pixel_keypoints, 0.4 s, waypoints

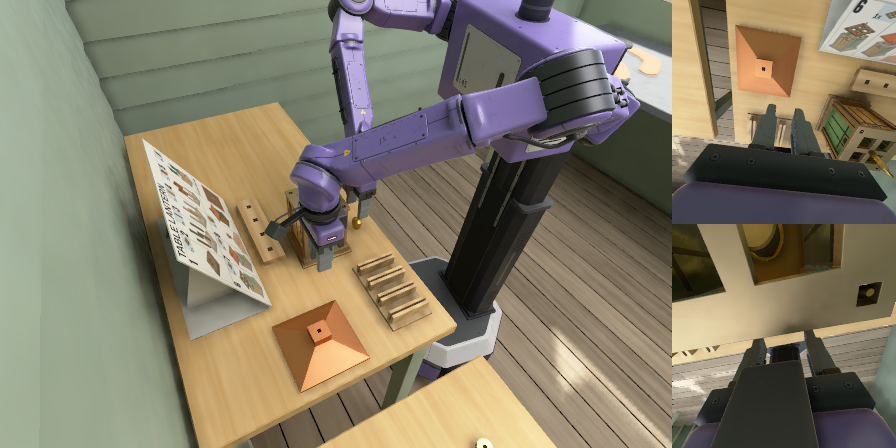R 57 -48 1048, -2 69 72, -44 -66 61, 55. L -30 67 747, -2 70 72, -43 -65 62, 24. Base. Camera 806, 2 -69 -72

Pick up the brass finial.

R523447550526508547514483545 L483484500 B500500500
